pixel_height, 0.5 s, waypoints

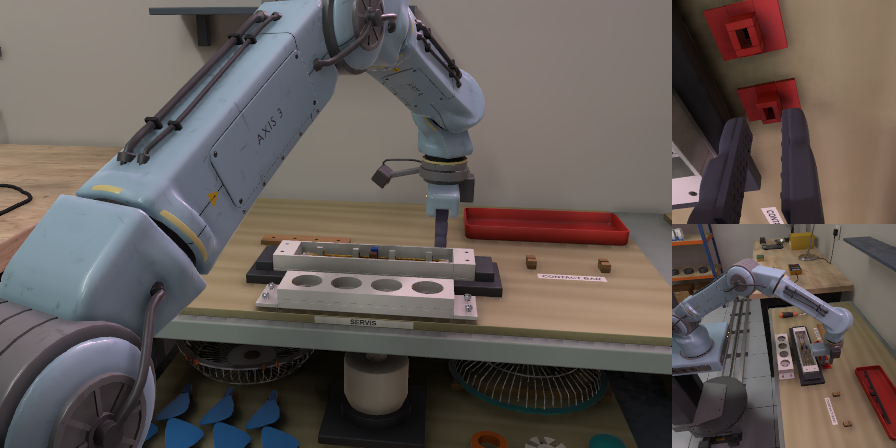R 152 321 892, 0 100 0, 16 0 99, 20. Base. Camera 367, 0 32 95, 100 1 0

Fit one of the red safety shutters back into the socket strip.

R439247030500501500500
